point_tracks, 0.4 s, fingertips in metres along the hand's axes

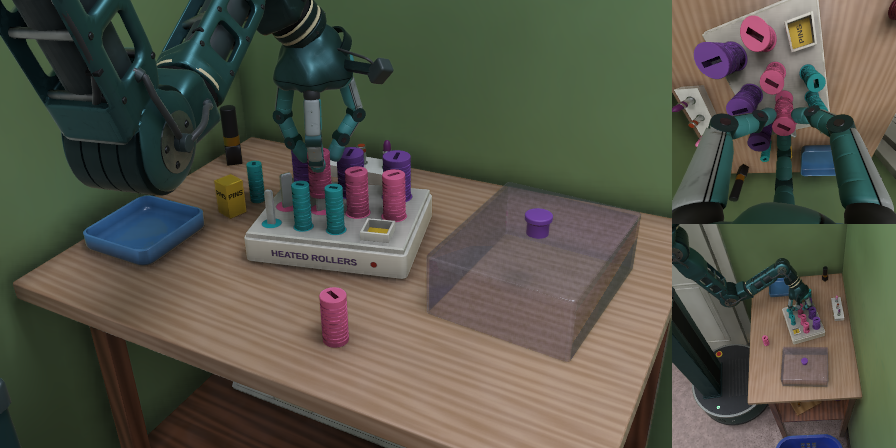R -21 -86 953, 5 86 50, -89 26 -37, 23, tips 0 -19 152, 16 9 152, -18 10 152. Camera 1309, -5 -87 -49
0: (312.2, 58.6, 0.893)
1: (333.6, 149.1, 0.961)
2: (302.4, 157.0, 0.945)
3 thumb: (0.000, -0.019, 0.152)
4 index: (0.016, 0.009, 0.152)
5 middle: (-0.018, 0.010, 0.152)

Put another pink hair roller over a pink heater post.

0: (312.8, 67.5, 0.898)
1: (328.8, 158.2, 0.963)
2: (308.4, 163.4, 0.953)
3 thumb: (0.000, -0.010, 0.148)
4 index: (0.004, 0.003, 0.146)
5 middle: (-0.005, 0.001, 0.145)
